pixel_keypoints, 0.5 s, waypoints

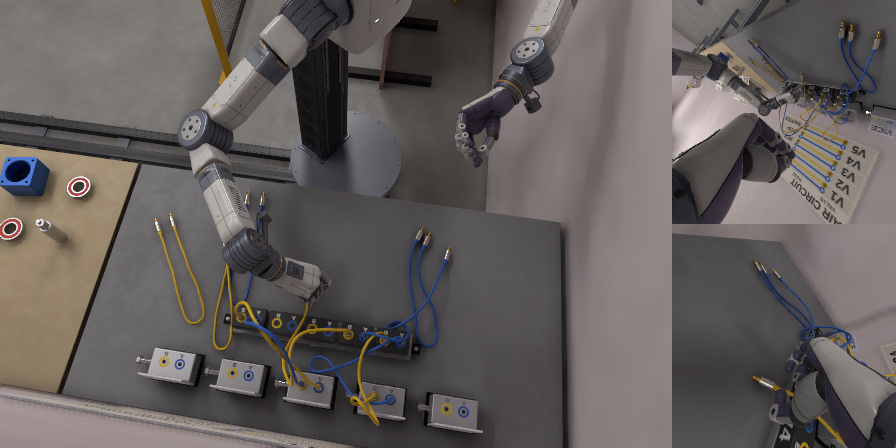R -68 155 1161, 3 56 83, 100 4 -6, 15, tips 17 26 107, 18 67 108, 7 44 74, -10 40 66, -22 40 60. L 276 -127 974, -15 90 -41, 85 -10 -52, 0, tips 14 -46 122, 22 -51 126, 4 -49 125, -13 -51 122, -28 -53 109. Base. Camera 1184, -1 -38 -92

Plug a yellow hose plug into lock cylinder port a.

R465562507463600506475601506t501506498i501493498m500500499r500501498l501500499 L642327500647399499634402502t504478489i497516493m501505497r500499500l500500500 B500500500
